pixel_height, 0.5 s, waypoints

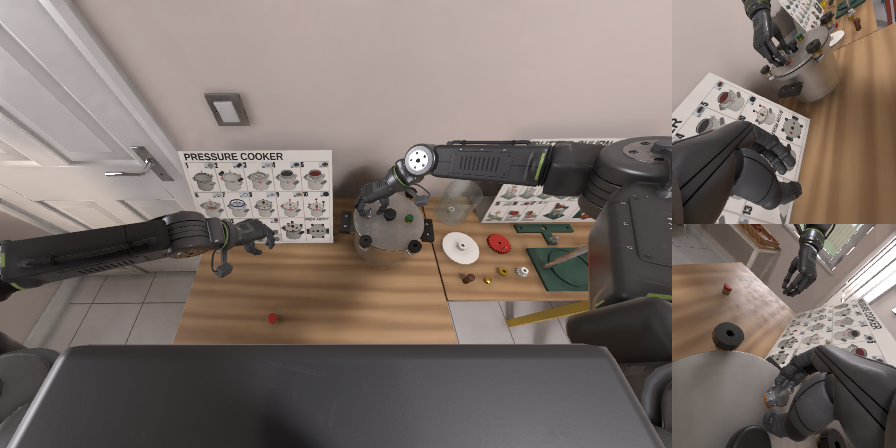R 98 516 360, 2 100 -1, -100 2 1, 30, tips 13 18 104, 20 61 105, 5 61 105, -8 34 55, -18 32 50. L -188 524 253, 0 100 0, -71 0 -71, 16, tips 13 -25 105, 20 -54 106, 6 -54 106, -8 -33 56, -18 -33 50. Base. Head 0 58. Camera 678, 0 85 53, 100 0 0

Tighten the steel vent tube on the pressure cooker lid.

R369211163499409502491t500505500i499496500m500496500l500500500 L262247153500500500501i500500500m500499500r500500500l500500500
